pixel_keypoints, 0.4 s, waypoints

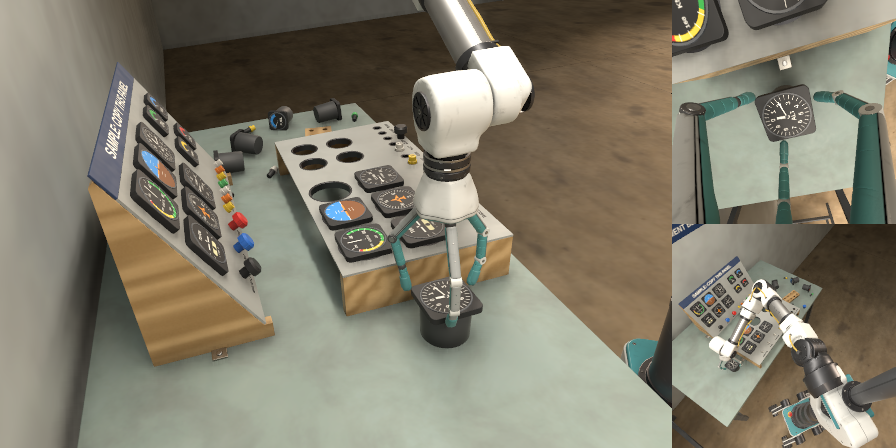R 159 104 790, 8 84 53, 88 19 -44, 100, tips 0 -56 199, 49 29 200, -49 28 200. Base. Camera 1392, -8 -85 -53

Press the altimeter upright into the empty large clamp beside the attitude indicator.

R608499500575588493637612507t500534495i458476492m541476492 B500500500
